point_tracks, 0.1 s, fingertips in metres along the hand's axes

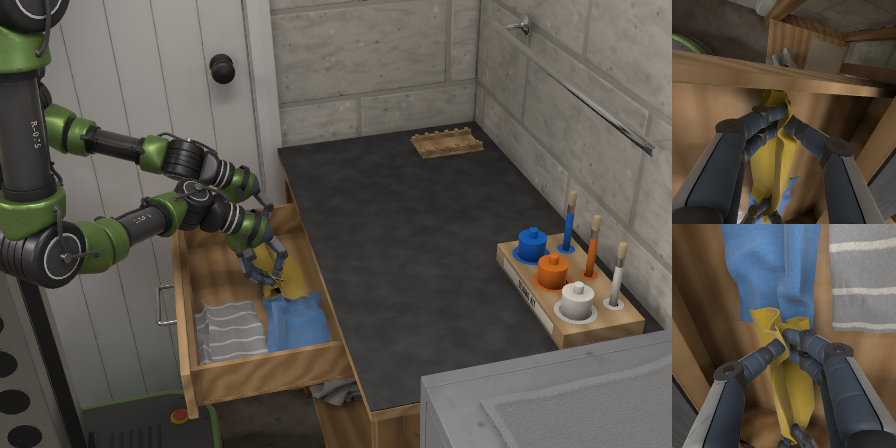R -127 102 1570, 36 75 55, -91 42 2, 0, tips 0 -6 145, 12 6 146, -12 5 146. L -166 8 1724, 37 75 55, 89 -46 4, 0, tips 0 6 145, 12 -6 146, -12 -8 147. Base. Camera 1649, -5 -85 -53
0: (245.8, 229.3, 1.504)
1: (275.9, 272.1, 1.570)
2: (266.8, 276.3, 1.571)
3 thumb: (0.000, -0.006, 0.145)
4 index: (0.012, 0.006, 0.146)
5 middle: (-0.012, 0.005, 0.146)
10: (235.3, 184.0, 1.658)
11: (263.3, 224.5, 1.724)
12: (255.1, 228.7, 1.723)
13 thumb: (0.000, 0.006, 0.145)
14 index: (0.012, -0.006, 0.146)
15 middle: (-0.012, -0.008, 0.147)
base: (0.000, 0.000, 0.000)

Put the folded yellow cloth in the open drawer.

0: (237.4, 240.4, 1.514)
1: (269.1, 281.8, 1.579)
2: (260.2, 286.2, 1.580)
3 thumb: (0.000, 0.022, 0.127)
4 index: (0.012, -0.015, 0.135)
5 middle: (-0.012, -0.016, 0.135)
10: (228.4, 194.4, 1.667)
11: (257.6, 233.5, 1.733)
12: (249.6, 237.8, 1.733)
13 thumb: (0.000, -0.021, 0.128)
14 index: (0.012, 0.015, 0.135)
15 middle: (-0.012, 0.016, 0.135)
